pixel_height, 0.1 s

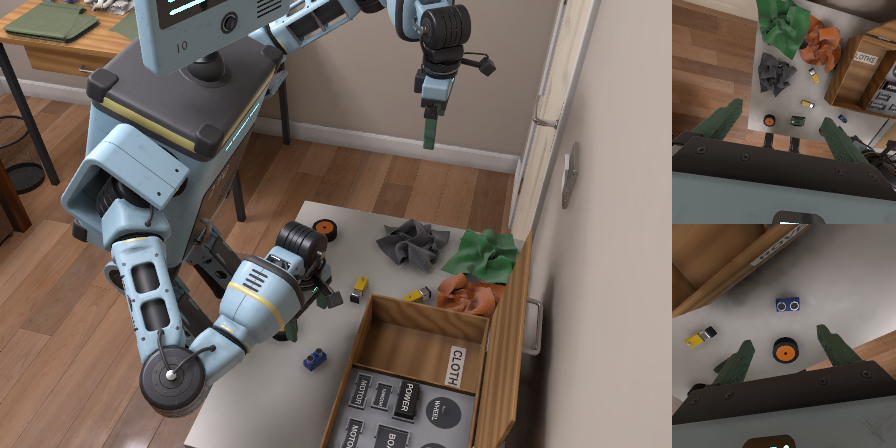R -75 982 766, 0 100 0, -57 0 -82, 88. L 184 710 1032, 0 100 0, -29 0 -96, 110. Base. Camera 1096, -1 69 73, 100 2 0

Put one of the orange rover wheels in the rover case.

R297311106500484500500 L434125385
